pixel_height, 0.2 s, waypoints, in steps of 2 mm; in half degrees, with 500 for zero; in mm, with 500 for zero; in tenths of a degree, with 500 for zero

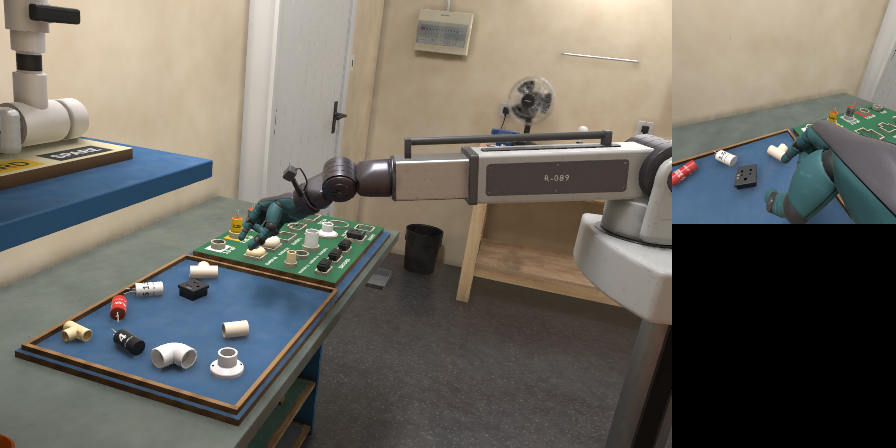R -137 398 1112, -52 79 -31, -50 1 87, 20, tips 15 21 122, 15 75 123, 7 36 86, -8 31 79, -18 32 70. Base. Camera 1337, 3 30 95, 99 -11 0

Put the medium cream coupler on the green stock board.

R246250469501503498500t500500500i500500500m500500500r500500499l500499500 B500500500
